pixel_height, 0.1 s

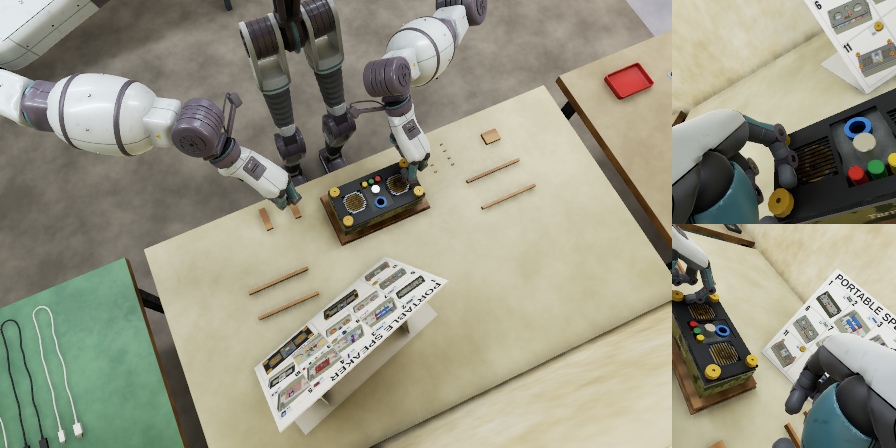R -152 992 395, 0 100 1, 85 1 -53, 15, tips 24 34 133, 26 83 135, 9 55 92. L 163 1111 522, 3 100 -1, -63 2 78, 6, tips 9 -39 133, 41 -76 135, 9 -55 90. Base. Camera 1185, -1 95 31, 100 1 0

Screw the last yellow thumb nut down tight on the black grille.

R272193193500500500499t500500500i501500500m500500500 L404163075500500500507t515505500i488494500m500500500 B500500500
